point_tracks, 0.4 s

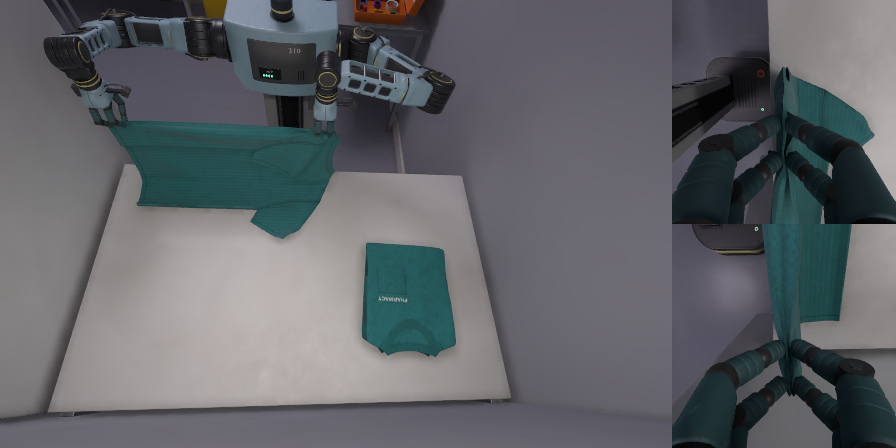R -647 -306 961, -9 43 90, 1 90 -43, 1, tips 18 -5 131, 19 12 132, -19 14 131, -19 -4 131. L -39 -290 1014, -9 43 90, 1 90 -43, 0, tips 18 7 132, 19 -10 132, -19 -8 132, -19 9 132. Base. Camera 1056, 9 -43 -90
0: (92.2, 86.4, 0.853)
1: (116.8, 116.5, 0.965)
2: (114.8, 122.0, 0.956)
3: (0.018, -0.005, 0.131)
4: (0.019, 0.012, 0.132)
5: (-0.019, 0.014, 0.131)
6: (-0.019, -0.004, 0.131)
10: (324.7, 100.1, 0.906)
11: (322.5, 132.3, 1.009)
12: (322.5, 127.2, 1.018)
13: (0.018, 0.007, 0.132)
14: (0.019, -0.010, 0.132)
15: (-0.019, -0.008, 0.132)
16: (-0.019, 0.009, 0.132)
base: (0.000, 0.000, 0.000)

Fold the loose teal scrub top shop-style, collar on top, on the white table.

0: (90.0, 85.5, 0.844)
1: (114.8, 116.8, 0.955)
2: (112.9, 121.9, 0.946)
3: (0.018, 0.024, 0.112)
4: (0.019, -0.031, 0.099)
5: (-0.019, -0.026, 0.103)
6: (-0.019, 0.034, 0.098)
10: (325.1, 99.0, 0.898)
11: (322.6, 132.1, 1.000)
12: (322.6, 127.2, 1.009)
13: (0.018, -0.024, 0.111)
14: (0.019, 0.033, 0.098)
15: (-0.019, 0.034, 0.098)
16: (-0.019, -0.033, 0.099)
